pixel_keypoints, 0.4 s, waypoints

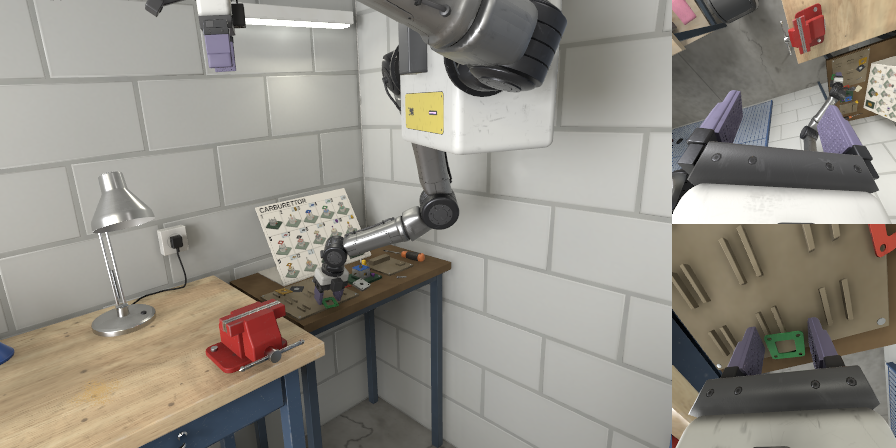R -26 229 1423, -15 86 50, 89 -11 45, 55. L -202 -288 803, 6 96 27, -16 -26 95, 94. Base. Camera 618, -6 -96 -27

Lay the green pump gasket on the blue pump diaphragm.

R496562500482610502499604498 B500500500
